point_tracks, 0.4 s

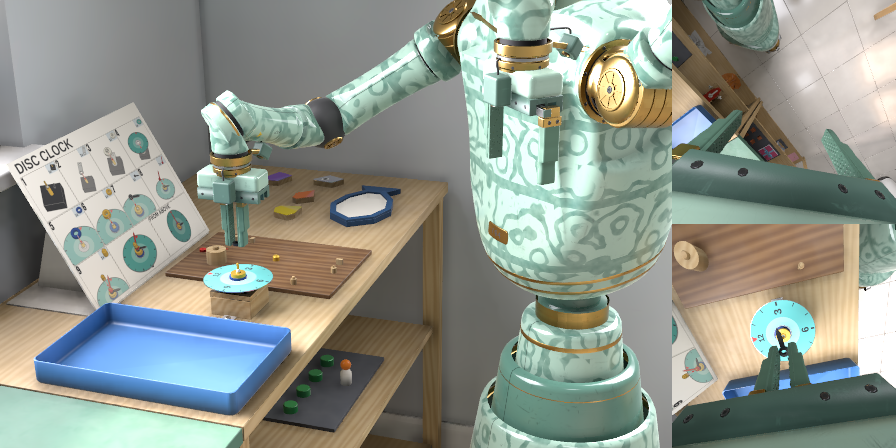R -168 24 1898, 3 94 35, 94 10 -34, 13. L 229 -79 1399, 3 93 35, 40 32 -86, 110. Base. Camera 825, -3 -93 -36
0: (231.1, 169.7, 1.855)
1: (226.8, 236.2, 1.903)
2: (244.4, 238.1, 1.892)
10: (521.3, 65.0, 1.356)
11: (547.3, 174.1, 1.343)
12: (491.3, 146.3, 1.455)
base: (0.000, 0.000, 0.000)

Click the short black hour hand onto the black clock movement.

0: (232.1, 171.4, 1.858)
1: (230.5, 238.0, 1.904)
2: (241.3, 239.4, 1.896)
10: (521.3, 64.9, 1.357)
11: (547.3, 174.0, 1.343)
12: (491.3, 146.1, 1.455)
